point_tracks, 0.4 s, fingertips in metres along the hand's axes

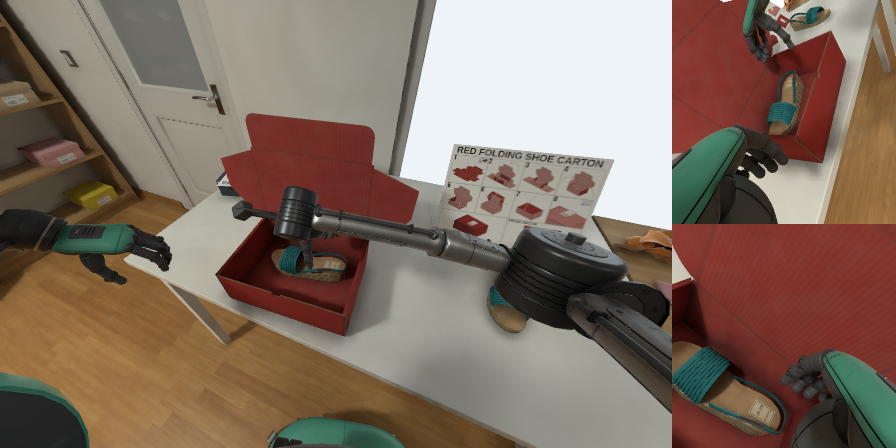R -48 55 529, 0 72 69, 21 -67 71, 76, tips 15 1 124, 21 92 125, 4 92 126, -13 93 122, -27 91 109. L -404 100 474, 8 70 71, -91 34 -22, 66, tips 14 -6 124, 21 -87 125, 4 -87 125, -13 -88 121, -28 -89 109. Base. Head 7 39. Camera 1357, -1 -73 -69
0: (310.4, 206.8, 0.446)
1: (308.4, 263.3, 0.495)
2: (319.7, 232.2, 0.563)
3 thumb: (0.015, 0.001, 0.124)
4 index: (0.021, 0.092, 0.125)
5 middle: (0.004, 0.092, 0.126)
6 ring: (-0.013, 0.093, 0.122)
7 little: (-0.027, 0.091, 0.109)
10: (93.1, 232.5, 0.389)
11: (118.1, 279.2, 0.465)
12: (163.7, 263.3, 0.484)
13 thumb: (0.014, -0.006, 0.124)
14 index: (0.021, -0.087, 0.125)
15 middle: (0.004, -0.087, 0.125)
16 ring: (-0.013, -0.088, 0.121)
17 little: (-0.028, -0.089, 0.109)
base: (0.000, 0.000, 0.000)
head: (0.124, 0.685)

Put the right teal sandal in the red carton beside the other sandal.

0: (351.1, 209.8, 0.433)
1: (350.4, 271.6, 0.473)
2: (347.9, 233.4, 0.555)
3 thumb: (0.015, -0.007, 0.124)
4 index: (0.021, 0.100, 0.125)
5 middle: (0.004, 0.100, 0.126)
6 ring: (-0.013, 0.101, 0.122)
7 little: (-0.027, 0.098, 0.105)
10: (93.1, 232.5, 0.389)
11: (118.1, 279.3, 0.465)
12: (163.9, 263.3, 0.484)
17 little: (-0.028, -0.090, 0.109)
